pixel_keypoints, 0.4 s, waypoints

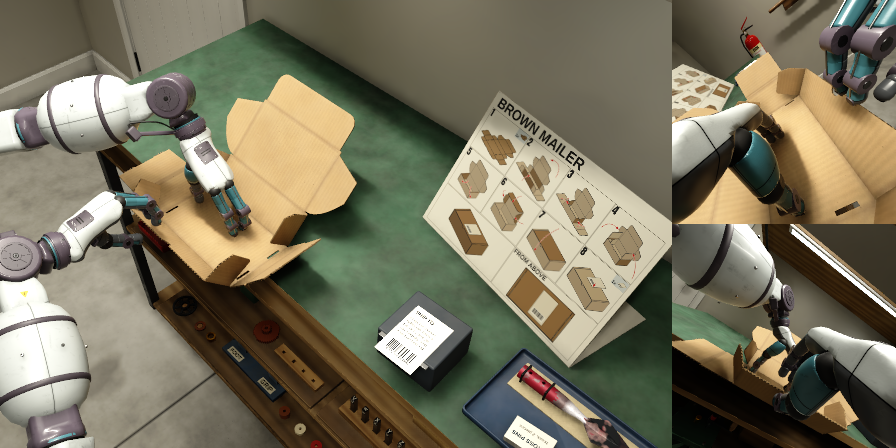R -370 5 1290, 48 19 85, 55 -83 -12, 30, tips 22 33 153, 30 83 155, 6 83 155. L -246 -27 1400, 2 68 73, -70 -51 50, 106, tips 21 5 153, 30 -121 155, 6 -122 154. Base. Camera 1866, -1 -68 -73

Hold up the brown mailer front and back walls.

R272493526314522524324496524t500504500i500495500m500495500 L372420504362460505401509504t500500500i500500500m500499502 B500500500
